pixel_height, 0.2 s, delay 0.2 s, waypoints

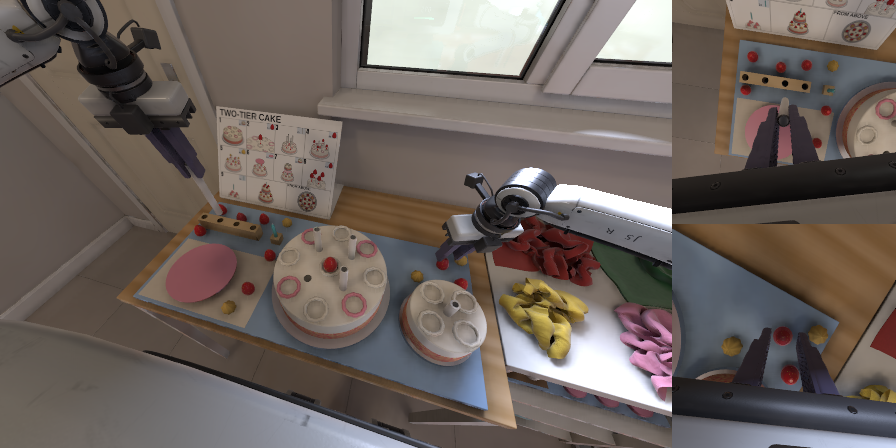R 289 482 321, -1 98 21, 100 0 8, 36. L -297 274 391, -1 98 20, 100 0 3, 14. Base. Camera 554, 0 75 66, 100 0 0

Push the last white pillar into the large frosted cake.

R448254072500500501500 L204174296500500499486 B500500500
